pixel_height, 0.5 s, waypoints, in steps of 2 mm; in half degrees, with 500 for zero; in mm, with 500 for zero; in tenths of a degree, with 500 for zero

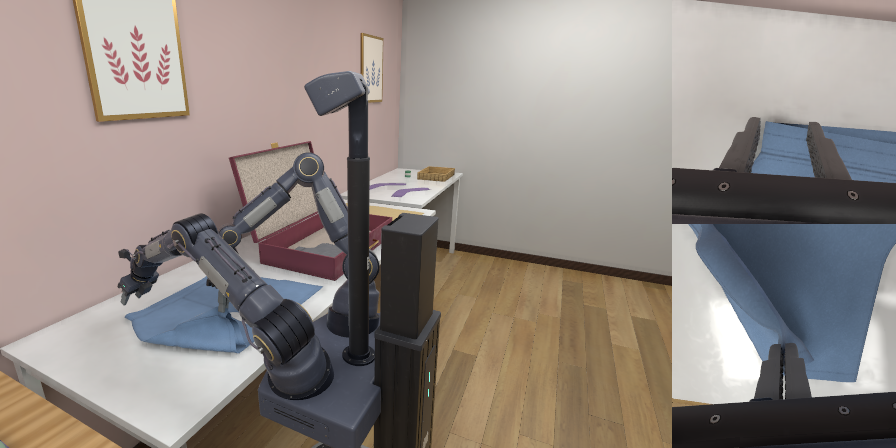R -354 617 1091, -12 97 -22, 47 25 85, 2. L -697 642 1212, -53 80 29, 48 0 88, 44. Base. Camera 1501, -1 31 95, 100 2 0

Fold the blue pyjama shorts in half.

R223306442499500501498 L134301418500500501500 B500500500
